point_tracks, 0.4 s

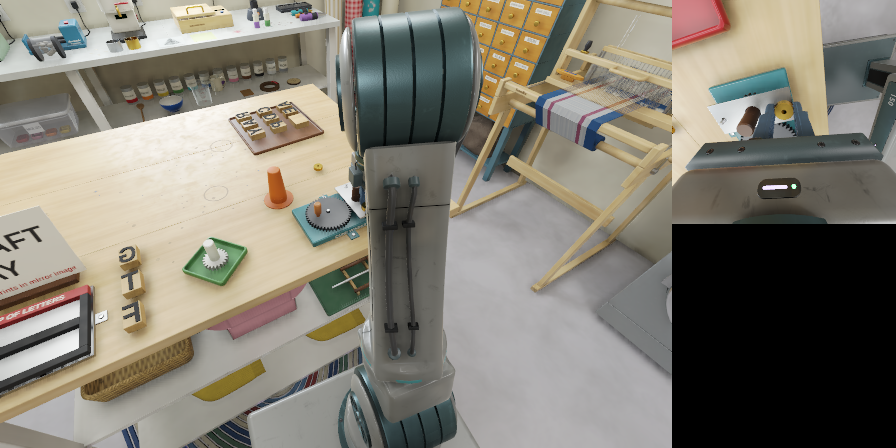R 75 -46 742, 1 68 73, 34 69 -65, 26. Base. Head -23 47. Camera 568, 0 -68 -73
0: (369.9, 162.5, 0.655)
1: (362.4, 197.8, 0.757)
2: (370.1, 210.0, 0.728)
base: (0.000, 0.000, 0.000)
head: (-0.394, 0.826)

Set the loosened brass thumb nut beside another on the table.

0: (369.6, 162.2, 0.655)
1: (361.8, 202.9, 0.744)
2: (370.0, 204.5, 0.740)
head: (-0.393, 0.824)
